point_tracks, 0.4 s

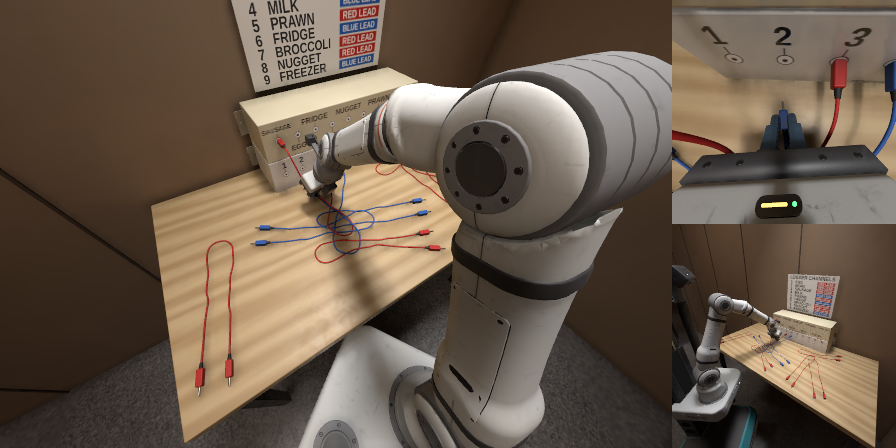R -67 -100 685, -32 25 92, 77 -49 40, 11. Base. Head 26 52. Camera 491, 0 -62 -78
0: (323.7, 172.5, 0.575)
1: (308.9, 192.6, 0.678)
2: (317.2, 188.1, 0.691)
base: (0.000, 0.000, 0.000)
head: (0.450, 0.902)

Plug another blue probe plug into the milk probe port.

0: (323.5, 169.7, 0.568)
1: (310.1, 189.6, 0.674)
2: (315.5, 186.8, 0.682)
head: (0.449, 0.902)
